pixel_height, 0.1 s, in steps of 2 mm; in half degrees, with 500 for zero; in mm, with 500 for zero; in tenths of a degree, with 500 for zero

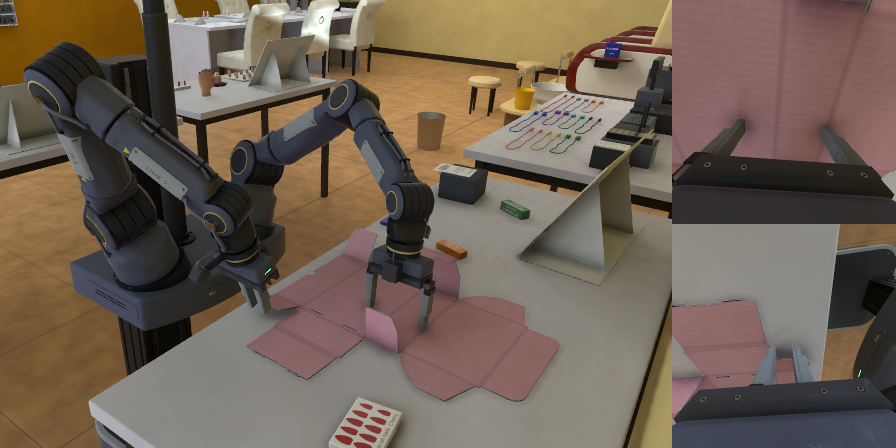R -128 582 891, 18 96 23, -79 0 61, 22. L 135 612 921, -5 99 -10, 79 -2 -61, 109. Base. Camera 1409, 1 42 91, 100 -3 0

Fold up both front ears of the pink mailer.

R260307407507500495478 L395315392499500498501 B500500500
